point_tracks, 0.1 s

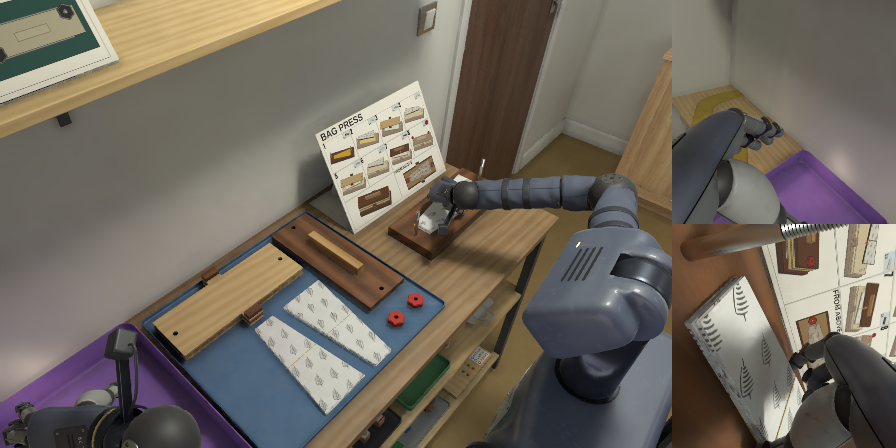R 318 -52 1492, 42 26 87, -74 -45 50, 53, tips 14 1 125, 15 95 126, 6 45 63, -10 42 56, -22 42 51. L -330 221 659, -31 0 95, 93 -20 31, 96, tips 15 12 123, 21 -106 124, 4 -106 125, -13 -107 122, -28 -104 102. Camera 1029, -1 -73 -68
0: (435.8, 191.4, 1.388)
1: (457.5, 210.4, 1.474)
2: (435.8, 199.2, 1.511)
3: (0.014, 0.001, 0.125)
4: (0.015, 0.095, 0.126)
5: (0.006, 0.045, 0.063)
6: (-0.010, 0.042, 0.056)
7: (-0.022, 0.042, 0.051)
10: (54.7, 434.7, 0.545)
11: (121.8, 384.6, 0.676)
12: (22.0, 412.9, 0.641)
13: (0.015, 0.012, 0.123)
14: (0.021, -0.106, 0.124)
15: (0.004, -0.106, 0.125)
16: (-0.013, -0.107, 0.122)
17: (-0.028, -0.104, 0.102)

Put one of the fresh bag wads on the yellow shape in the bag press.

0: (435.8, 191.5, 1.388)
1: (458.9, 211.2, 1.472)
2: (434.4, 198.5, 1.513)
3: (0.015, -0.009, 0.125)
4: (0.015, 0.103, 0.125)
5: (0.006, 0.044, 0.068)
6: (-0.010, 0.041, 0.058)
7: (-0.022, 0.040, 0.055)
10: (54.5, 434.7, 0.545)
11: (121.7, 384.7, 0.676)
12: (21.9, 412.9, 0.641)
